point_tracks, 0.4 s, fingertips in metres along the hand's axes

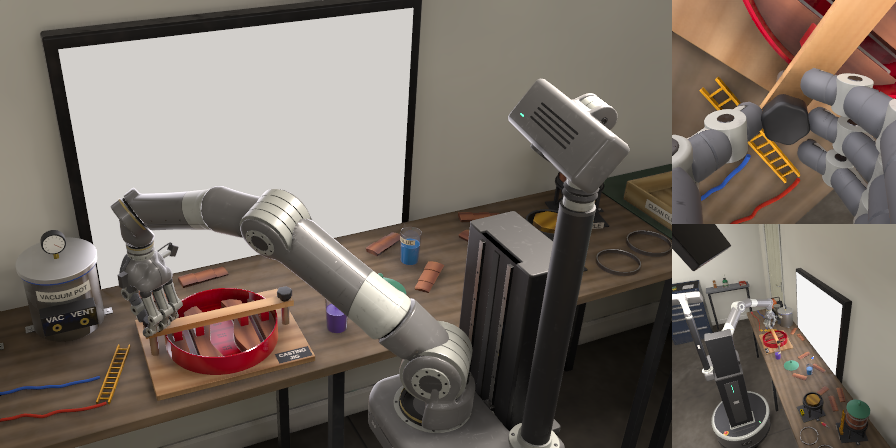R -423 214 1796, -1 86 51, 80 31 -51, 31, tips 0 -27 176, 30 20 177, 0 28 178, -30 23 177. Base. Camera 1226, 1 -86 -51
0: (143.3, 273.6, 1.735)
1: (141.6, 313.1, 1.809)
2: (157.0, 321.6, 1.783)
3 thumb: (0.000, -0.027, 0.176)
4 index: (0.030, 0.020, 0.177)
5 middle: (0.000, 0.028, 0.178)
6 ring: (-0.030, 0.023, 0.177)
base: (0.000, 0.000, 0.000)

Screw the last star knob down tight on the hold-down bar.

0: (143.4, 273.9, 1.734)
1: (143.3, 311.9, 1.814)
2: (156.4, 323.1, 1.778)
3 thumb: (0.000, -0.030, 0.176)
4 index: (0.030, 0.023, 0.177)
5 middle: (0.000, 0.031, 0.179)
6 ring: (-0.030, 0.026, 0.177)
